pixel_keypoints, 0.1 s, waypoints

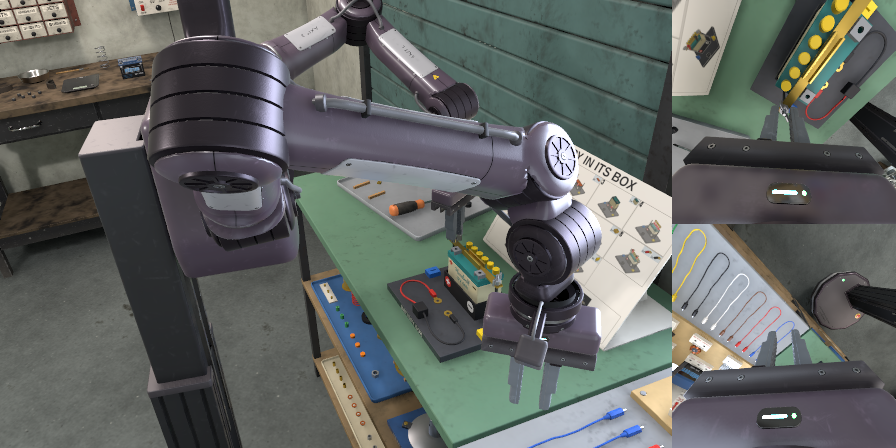R 220 191 648, 8 84 53, -94 -12 33, 21. L 253 16 1220, 8 85 52, -67 43 -60, 15. Base. Camera 814, -8 -85 -52

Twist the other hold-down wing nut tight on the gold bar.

R703630501711756499673744500 L618435501612516498621503503 B500500500
